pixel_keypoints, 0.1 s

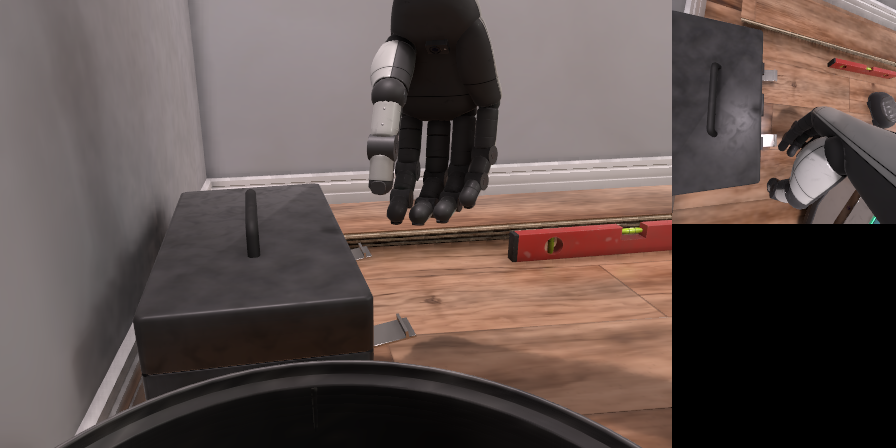R 57 -32 548, -22 94 -26, 38 33 86, 54, tips 21 29 176, 30 104 178, 6 105 178, -18 106 173, -39 109 155. Camera 405, -3 -94 -33

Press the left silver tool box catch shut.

R602311526554434523584489515t500500500i500500500m500500500r500500500l500500500
